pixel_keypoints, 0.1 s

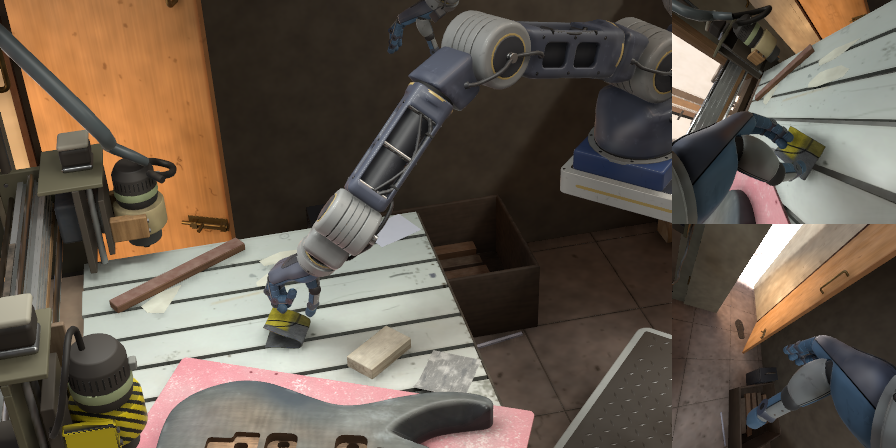R 149 -323 2113, 7 83 55, -82 -27 51, 81, tips 13 -10 103, 18 89 104, 3 90 105, -11 90 102. L -59 127 1719, 7 83 55, 90 19 -40, 28, tips 13 -19 104, 20 -60 105, 5 -60 105, -8 -34 55. Camera 1914, -7 -83 -55

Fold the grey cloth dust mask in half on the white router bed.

R575155500600251500555236500 L453526500476627500446616501t500500500i500500499m500500500r500499500
